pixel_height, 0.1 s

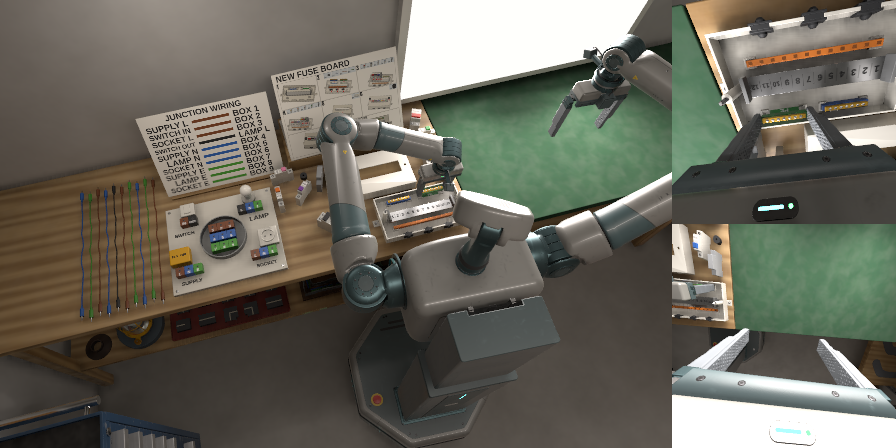R 647 1057 858, 0 100 0, 98 0 19, 128. L 288 1368 851, -3 99 13, -97 0 -25, 83. Base. Camera 1408, -3 88 47, 100 3 0

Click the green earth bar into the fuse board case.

R575126351500500500500 L431189034500500500490 B500500500
